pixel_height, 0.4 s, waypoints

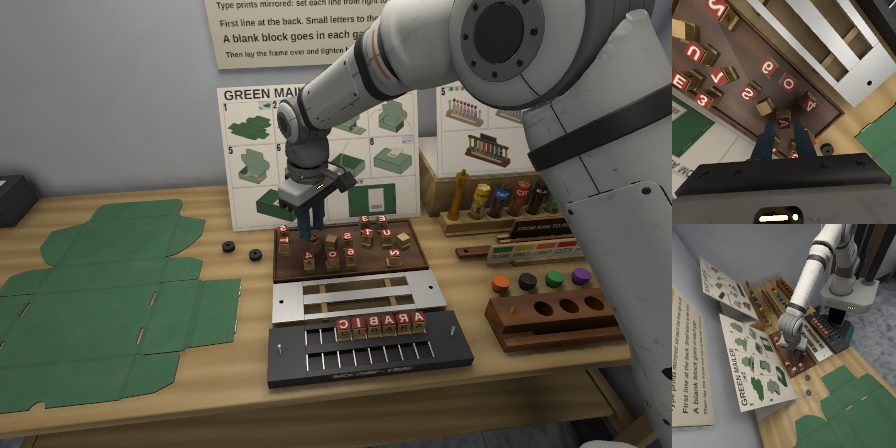R -52 455 541, 0 100 0, -61 0 -79, 27. Base. Camera 521, -1 63 77, 100 1 0

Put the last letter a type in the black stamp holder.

R312240034500500500500 B500500500
